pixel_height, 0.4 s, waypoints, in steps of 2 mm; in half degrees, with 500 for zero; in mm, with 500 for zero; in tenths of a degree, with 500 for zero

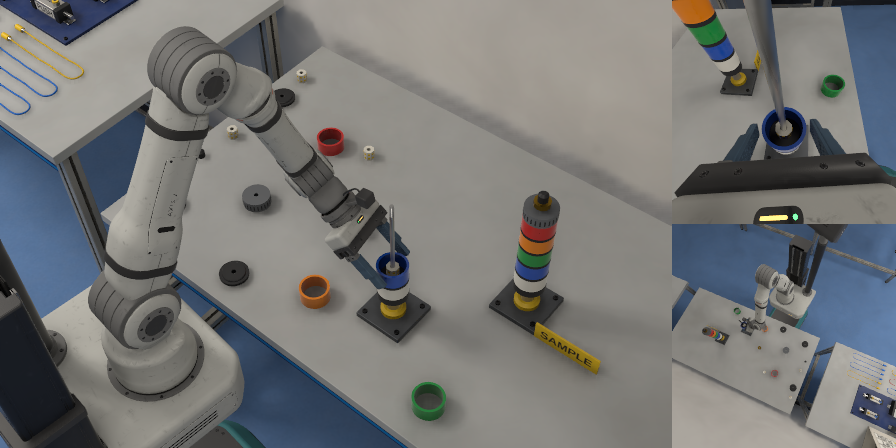R 21 1296 1024, 60 71 -37, -53 0 -85, 73. Base. Camera 2194, -4 75 66, 100 6 0

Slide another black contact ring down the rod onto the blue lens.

R370255453500500500500 B500500500
